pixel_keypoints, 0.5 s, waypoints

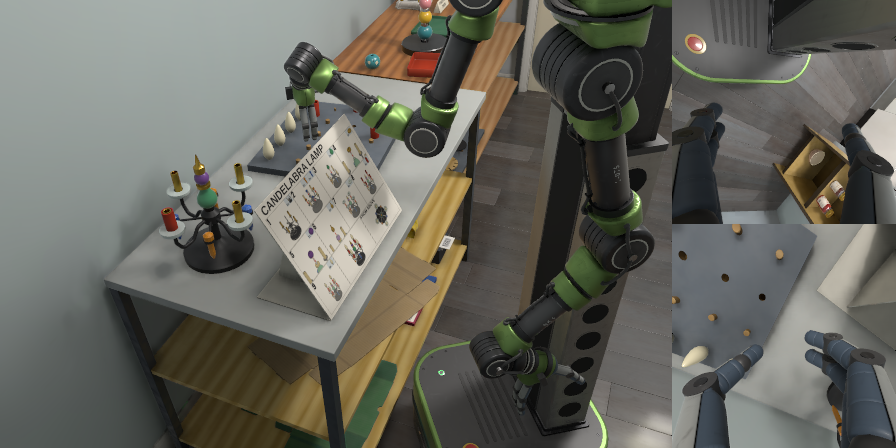R -77 -257 1696, 8 78 62, 21 59 -78, 45, tips 0 -32 145, 12 31 146, -12 31 146. L 485 385 1415, 45 65 61, 88 -46 -16, 126, tips 0 75 145, 12 -74 147, -12 -74 147. Base. Camera 1810, -7 -78 -62

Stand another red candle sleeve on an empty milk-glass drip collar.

R518284589522330586519348586t500500500i500500500m500500500 L697710500 B500500500
